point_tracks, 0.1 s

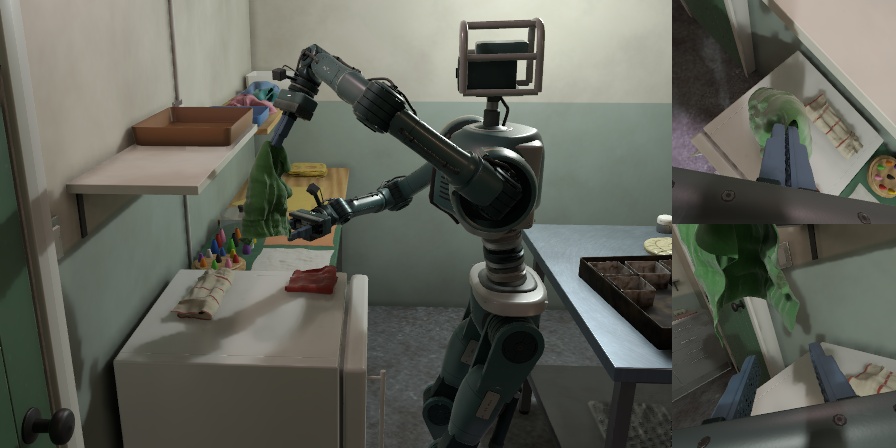R -133 24 1665, -67 28 -68, -74 -21 64, 51. L -138 -191 1525, -45 89 1, -54 -28 80, 2. Base. Camera 773, 0 -95 -32
0: (315.5, 219.4, 1.747)
1: (292.3, 235.7, 1.642)
2: (273.1, 229.6, 1.687)
10: (298.9, 94.3, 1.524)
11: (273.5, 139.8, 1.534)
12: (277.8, 141.4, 1.516)
base: (0.000, 0.000, 0.000)

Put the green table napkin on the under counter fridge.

0: (307.8, 220.5, 1.742)
1: (285.5, 236.8, 1.635)
2: (265.7, 230.8, 1.678)
10: (298.8, 94.3, 1.524)
11: (273.6, 139.9, 1.533)
12: (277.6, 141.4, 1.517)
